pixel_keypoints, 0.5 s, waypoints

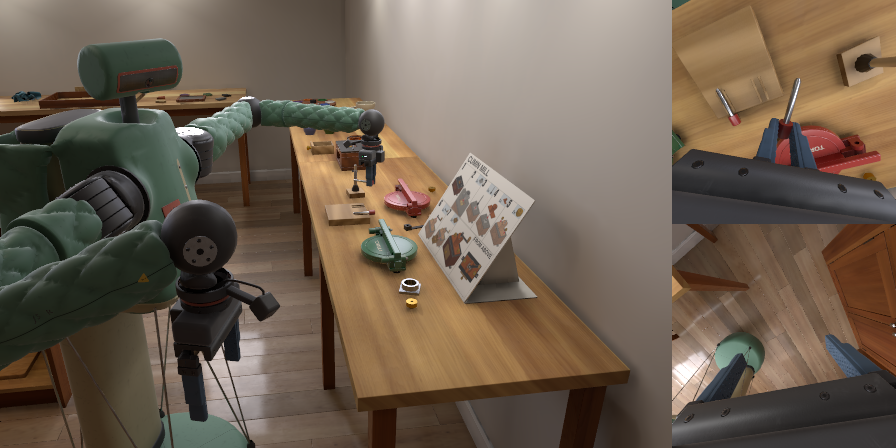R -159 207 727, 1 92 39, -18 39 -91, 110. L 122 -148 1916, 1 92 39, 44 -35 83, 17. Base. Camera 717, -1 -92 -39

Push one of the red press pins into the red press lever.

R371614500397687500361781500 L537381521539429514534430528 B500500500
